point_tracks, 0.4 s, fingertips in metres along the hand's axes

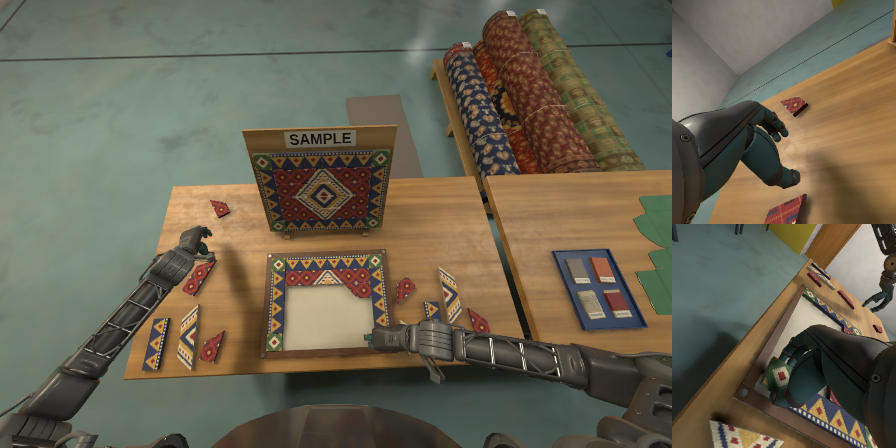R 148 358 698, 12 35 93, -99 7 10, 45, tips 15 17 124, 24 76 125, 6 77 125, -10 43 56. L -449 71 793, -3 29 96, 36 89 -26, 56, tips 15 -11 124, 24 -82 125, 6 -82 125, -10 -41 66. Base. Head 0 69. Camera 1628, 0 -36 -93
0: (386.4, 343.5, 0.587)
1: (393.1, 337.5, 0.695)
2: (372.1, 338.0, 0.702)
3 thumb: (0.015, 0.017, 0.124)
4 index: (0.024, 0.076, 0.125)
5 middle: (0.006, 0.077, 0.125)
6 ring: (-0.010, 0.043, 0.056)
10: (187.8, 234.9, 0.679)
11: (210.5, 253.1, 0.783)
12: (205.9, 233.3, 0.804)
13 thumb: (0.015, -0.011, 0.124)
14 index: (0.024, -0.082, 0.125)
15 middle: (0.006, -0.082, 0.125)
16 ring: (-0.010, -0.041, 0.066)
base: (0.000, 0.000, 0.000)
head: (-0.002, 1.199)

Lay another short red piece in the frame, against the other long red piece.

0: (386.4, 343.5, 0.587)
1: (390.8, 337.6, 0.696)
2: (374.5, 338.0, 0.701)
3 thumb: (0.016, 0.032, 0.122)
4 index: (0.023, 0.069, 0.124)
5 middle: (0.006, 0.069, 0.123)
6 ring: (-0.010, 0.042, 0.056)
10: (187.8, 234.9, 0.679)
11: (210.1, 251.3, 0.785)
12: (206.3, 235.1, 0.802)
13 thumb: (0.066, -0.092, 0.083)
14 index: (0.027, -0.141, 0.100)
15 middle: (0.004, -0.150, 0.106)
16 ring: (-0.017, -0.122, 0.111)
